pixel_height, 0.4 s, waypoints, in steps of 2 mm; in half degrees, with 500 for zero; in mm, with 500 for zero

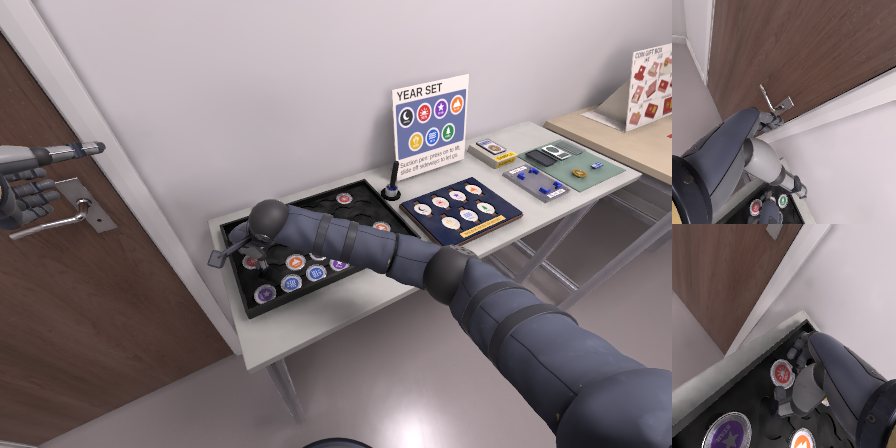R -198 532 393, 0 100 0, -74 0 67, 30, tips 16 16 107, 16 78 108, 7 44 75, -10 40 66, -21 39 59. L -364 211 317, 17 37 91, 91 -40 -1, 96, tips 15 12 123, 21 -106 124, 4 -106 125, -13 -107 122, -28 -104 102. Camera 1425, 0 72 70, 100 0 0

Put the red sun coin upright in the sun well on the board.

R252262442500500500501t500500500i500500500m500500500r499501500l500500500 L063163607
